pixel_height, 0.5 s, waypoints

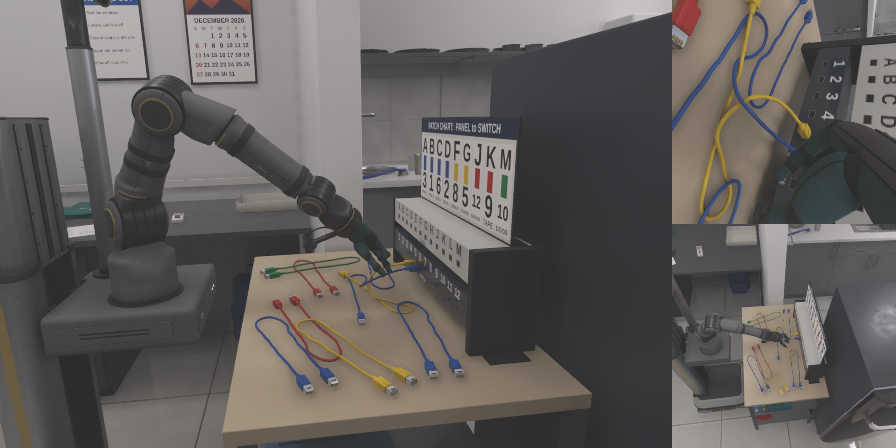R 92 312 889, 52 78 -34, 44 10 89, 13, tips 13 22 105, 13 57 105, 6 37 62. Base. Camera 394, -1 23 97, 100 3 0

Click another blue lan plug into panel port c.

R366283072505586492501t501501500i500500500m500500500 B500500500
